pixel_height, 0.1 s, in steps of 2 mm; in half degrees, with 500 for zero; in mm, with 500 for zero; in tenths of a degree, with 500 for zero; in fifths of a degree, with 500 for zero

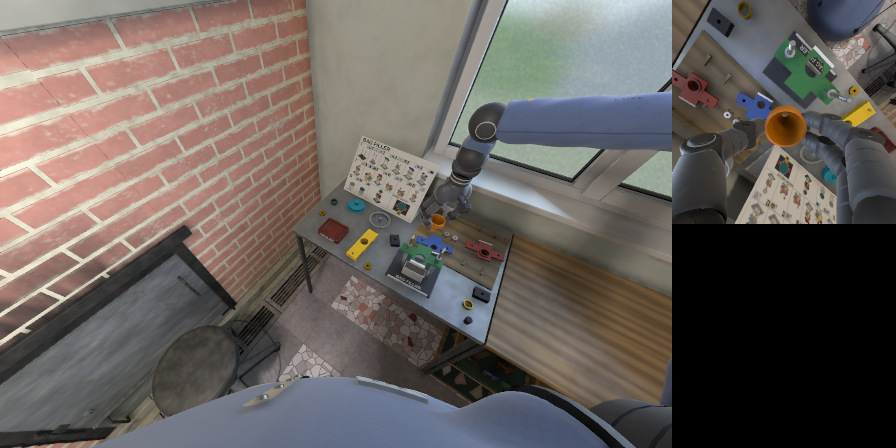R 366 631 546, -1 100 1, -100 -1 -8, 45, tips 0 -34 176, 15 34 178, -15 34 178. Base. Head 2 50. Camera 1675, 0 77 64, 100 0 0

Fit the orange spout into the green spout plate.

R434227526499482500485t500511497i500491498m500492498 B500500500
